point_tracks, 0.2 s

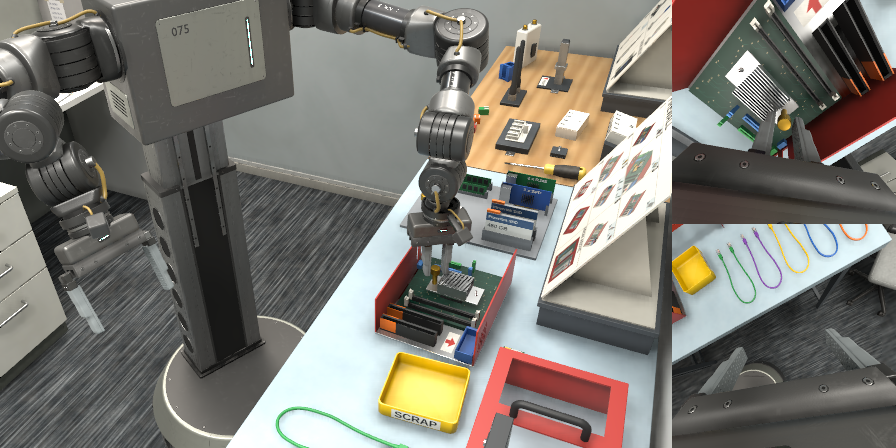R -301 116 929, 38 89 26, -66 45 -60, 110. L 195 85 1230, 3 81 58, -99 9 -8, 24. Base. Camera 857, -3 -81 -58
0: (92.2, 229.2, 0.899)
1: (167.2, 279.0, 0.968)
2: (91.9, 325.6, 0.890)
10: (438.7, 216.0, 1.160)
11: (423.5, 267.6, 1.228)
12: (445.8, 265.3, 1.232)
base: (0.000, 0.000, 0.000)

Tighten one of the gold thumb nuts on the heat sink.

10: (438.6, 216.1, 1.160)
11: (426.8, 271.5, 1.218)
12: (442.4, 261.8, 1.241)
